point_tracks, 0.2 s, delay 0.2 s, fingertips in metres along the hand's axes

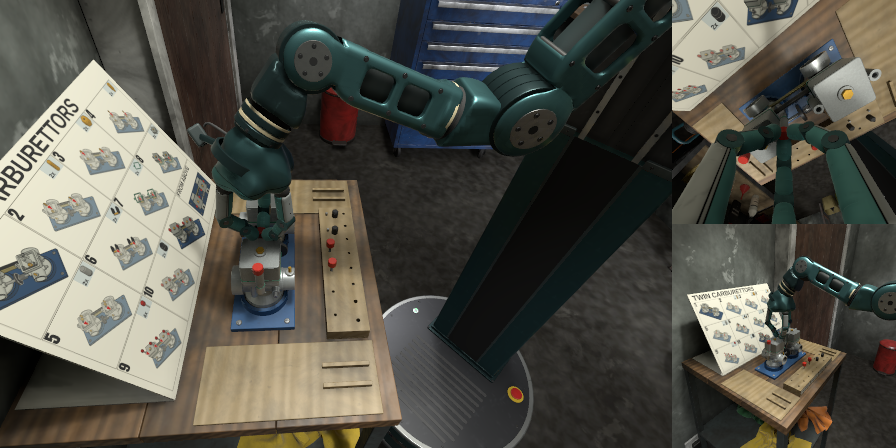R -106 7 520, -7 69 72, 87 -31 38, 7, tips 0 -13 151, 11 6 152, -9 5 151. Base. Camera 520, 8 -69 -72
0: (252.9, 158.9, 0.434)
1: (251.6, 230.6, 0.515)
2: (269.5, 224.7, 0.526)
3 thumb: (0.000, -0.013, 0.151)
4 index: (0.011, 0.006, 0.152)
5 middle: (-0.009, 0.005, 0.151)
base: (0.000, 0.000, 0.000)

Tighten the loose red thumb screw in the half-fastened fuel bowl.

0: (253.7, 158.8, 0.435)
1: (246.8, 229.6, 0.516)
2: (273.6, 224.8, 0.527)
3 thumb: (0.000, 0.010, 0.138)
4 index: (-0.019, -0.011, 0.128)
5 middle: (0.018, -0.010, 0.130)
